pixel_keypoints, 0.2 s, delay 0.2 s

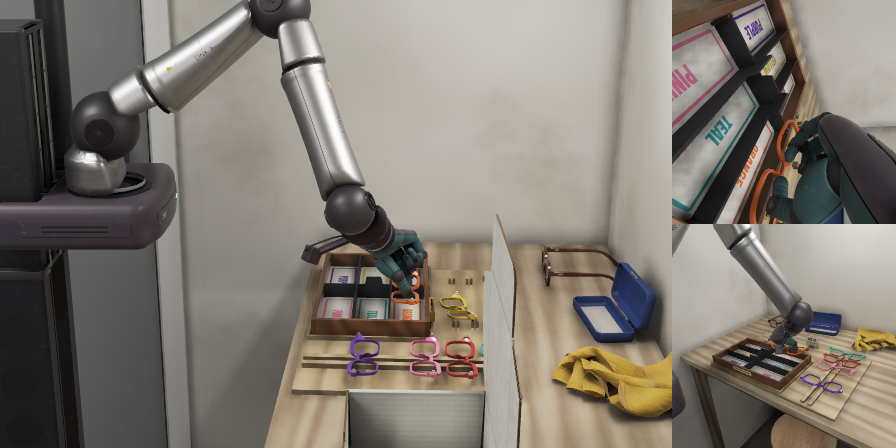R 130 113 1805, 55 80 24, 7 -33 94, 9, tips 18 29 106, 18 63 108, 6 44 66, -10 41 60, -21 41 53. Base. Camera 731, -1 -95 -31

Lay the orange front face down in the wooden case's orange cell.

R539518504577606505577598502t500501499i501496499m500500500r500500500l500500500 B500500500
